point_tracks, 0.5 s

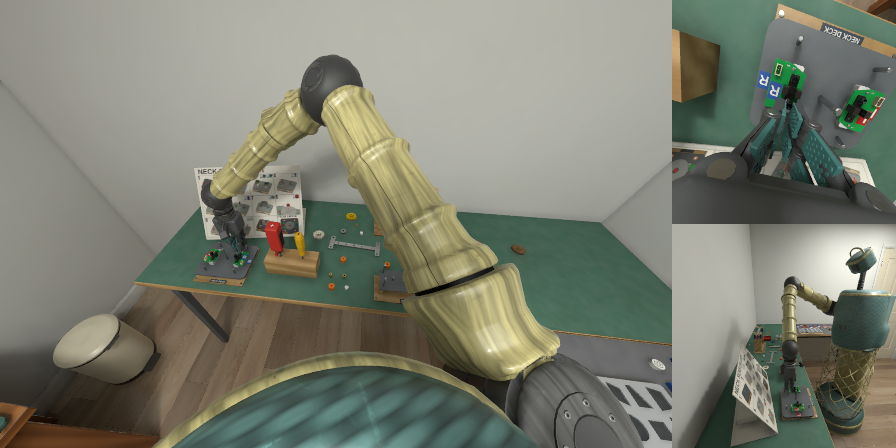R -368 78 853, 0 73 69, -99 -8 9, 8. Base. Head -24 44. Camera 725, 0 -72 -69
0: (227.8, 220.5, 0.771)
1: (241.8, 243.9, 0.852)
2: (234.8, 243.2, 0.855)
base: (0.000, 0.000, 0.000)
head: (-0.426, 0.766)

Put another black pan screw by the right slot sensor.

0: (228.6, 222.2, 0.776)
1: (241.4, 245.2, 0.858)
2: (236.4, 244.7, 0.860)
base: (0.000, 0.000, -0.001)
